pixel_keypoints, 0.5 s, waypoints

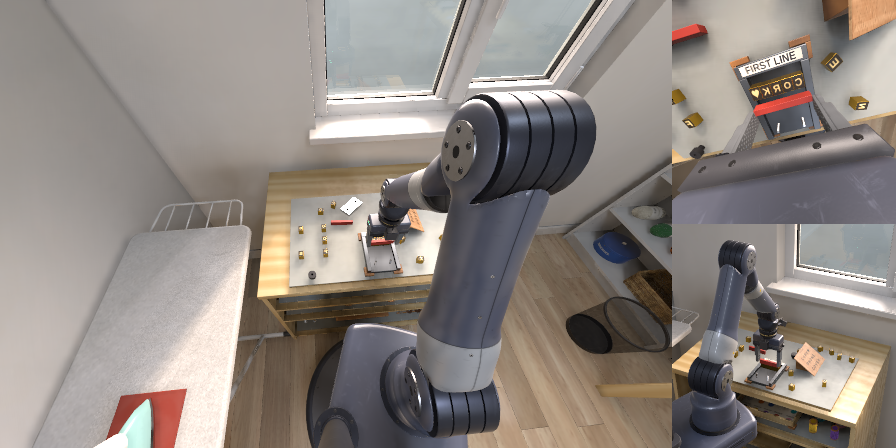R 148 55 749, 0 58 81, 100 -8 6, 79. Base. Head 15 55. Camera 724, 0 -57 -82

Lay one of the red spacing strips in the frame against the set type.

R546497524529531525557527517 B500500500
